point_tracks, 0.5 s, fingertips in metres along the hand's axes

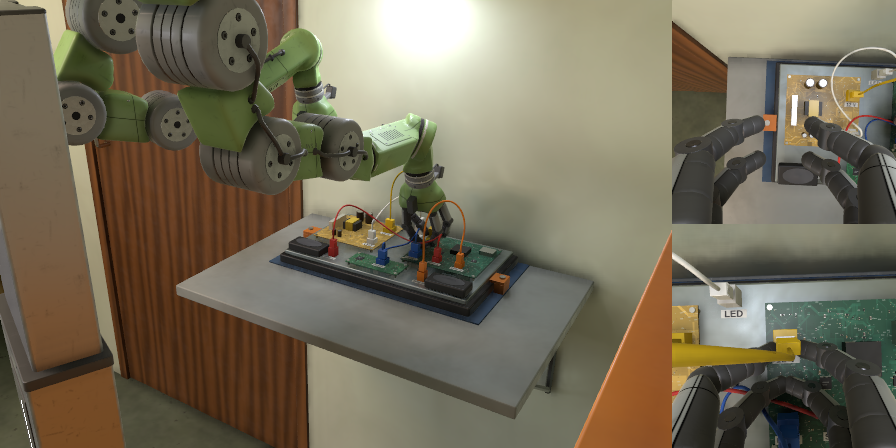R 198 29 1391, 18 78 60, 83 21 -52, 11, tips 18 -10 144, 18 17 146, -18 6 145, -18 -3 145. L -30 -147 1426, 15 79 60, 84 21 -49, 35, tips 19 25 147, 18 -25 147, -18 -25 146, -18 25 147. Base. Camera 618, 0 -93 -38
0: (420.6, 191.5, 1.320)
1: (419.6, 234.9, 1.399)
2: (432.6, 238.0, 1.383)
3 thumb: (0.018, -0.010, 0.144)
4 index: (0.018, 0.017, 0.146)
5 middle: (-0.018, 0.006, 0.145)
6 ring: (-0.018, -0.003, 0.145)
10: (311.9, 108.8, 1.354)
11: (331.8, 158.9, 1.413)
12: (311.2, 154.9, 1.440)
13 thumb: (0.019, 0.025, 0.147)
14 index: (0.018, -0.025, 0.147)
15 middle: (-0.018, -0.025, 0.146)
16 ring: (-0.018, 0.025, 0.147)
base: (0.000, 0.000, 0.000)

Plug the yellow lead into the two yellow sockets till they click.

0: (423.5, 192.4, 1.320)
1: (424.2, 236.8, 1.396)
2: (432.5, 238.8, 1.386)
3 thumb: (0.018, 0.028, 0.115)
4 index: (0.018, -0.039, 0.096)
5 middle: (-0.018, -0.044, 0.093)
6 ring: (-0.018, 0.048, 0.089)
10: (312.9, 109.0, 1.357)
11: (332.6, 159.1, 1.415)
12: (312.0, 155.1, 1.442)
13 thumb: (0.019, 0.026, 0.147)
15 middle: (-0.018, -0.025, 0.147)
